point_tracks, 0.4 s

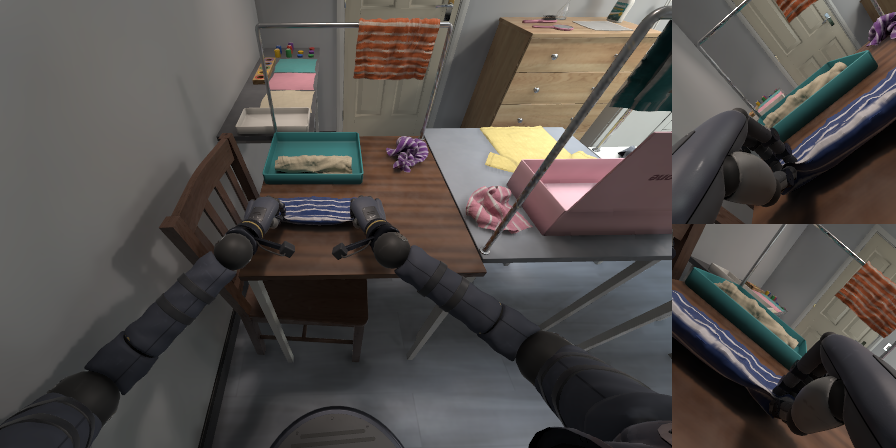R 50 -19 725, -14 14 98, -20 -97 11, 0, tips 14 36 124, 17 51 125, 3 49 127, -12 47 121, -27 49 109. L -156 -19 725, 10 14 99, -14 98 -12, 0, tips 16 -44 122, 22 -57 125, 4 -54 124, -12 -48 121, -28 -53 109. Base. Head -4 48. Camera 1346, 0 -67 -74
0: (363.5, 207.5, 0.608)
1: (353.7, 219.6, 0.724)
2: (352.2, 212.6, 0.727)
3: (0.014, 0.036, 0.124)
4: (0.017, 0.051, 0.125)
5: (0.003, 0.049, 0.127)
6: (-0.012, 0.047, 0.121)
7: (-0.027, 0.049, 0.109)
10: (262.8, 207.7, 0.607)
11: (278.2, 219.6, 0.724)
12: (279.4, 212.6, 0.726)
13: (0.016, -0.044, 0.122)
14: (0.022, -0.057, 0.125)
15: (0.004, -0.054, 0.124)
16: (-0.012, -0.048, 0.121)
17: (-0.028, -0.053, 0.109)
base: (0.000, 0.000, 0.000)
head: (-0.071, 0.838)

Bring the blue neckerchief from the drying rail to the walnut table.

0: (363.5, 216.9, 0.609)
1: (353.4, 227.1, 0.725)
2: (352.0, 220.1, 0.727)
3: (0.018, 0.062, 0.113)
4: (0.020, 0.035, 0.119)
5: (0.005, 0.039, 0.121)
6: (-0.012, 0.048, 0.121)
7: (-0.027, 0.048, 0.109)
10: (263.3, 217.5, 0.608)
11: (278.5, 227.4, 0.725)
12: (279.7, 220.3, 0.727)
13: (0.018, -0.063, 0.114)
14: (0.020, -0.043, 0.120)
15: (0.004, -0.050, 0.122)
